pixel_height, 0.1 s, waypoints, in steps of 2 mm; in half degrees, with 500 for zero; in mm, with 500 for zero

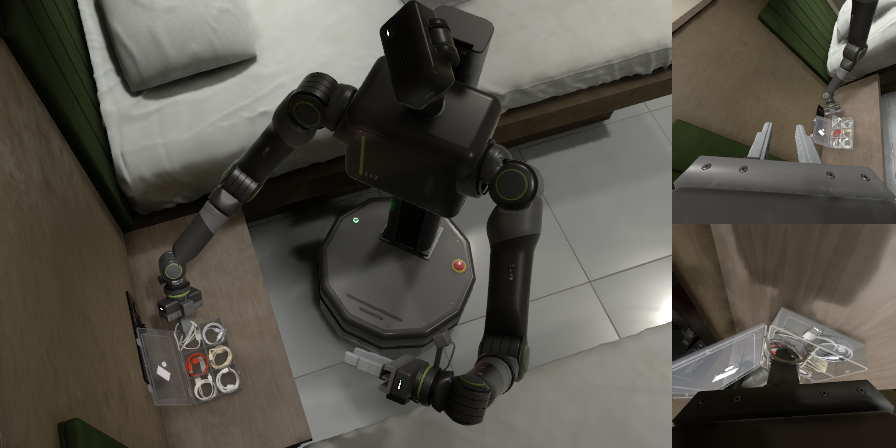R -391 1786 565, 11 74 -66, 72 40 57, 0. L 44 1186 335, -88 25 42, 42 82 39, 33. Camera 1843, 1 89 45, 100 -1 0

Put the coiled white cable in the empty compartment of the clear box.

R186334028500500500501 L354360316
